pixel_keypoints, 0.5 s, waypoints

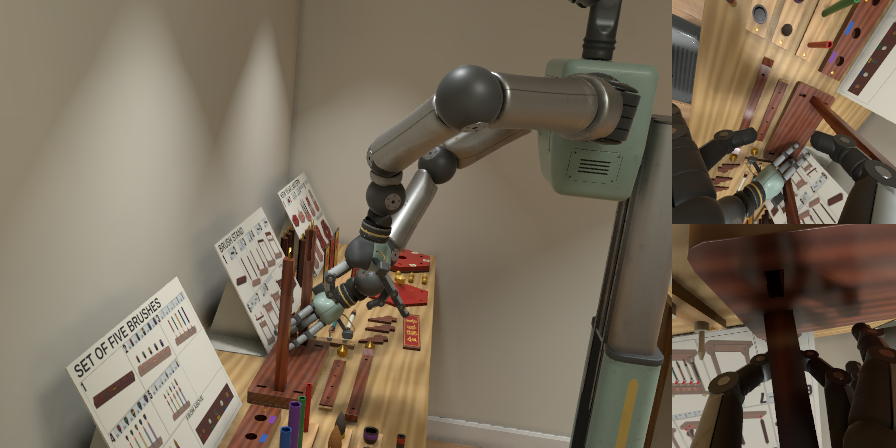R -112 257 1686, -84 52 16, -10 15 -98, 1, tips 0 -10 144, 23 78 145, 0 9 146, -23 78 145. L 35 162 1386, -26 93 27, -95 -19 -24, 53, tips 0 36 131, 23 -103 129, 0 -34 133, -23 -102 129. Base. Camera 743, 9 -96 -25

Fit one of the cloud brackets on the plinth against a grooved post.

R495620499455655497454657502t500522488i500500500m500462473r500500500 L532537500498613499535623500t500500500i500500500m500500500r500500500 B500500500
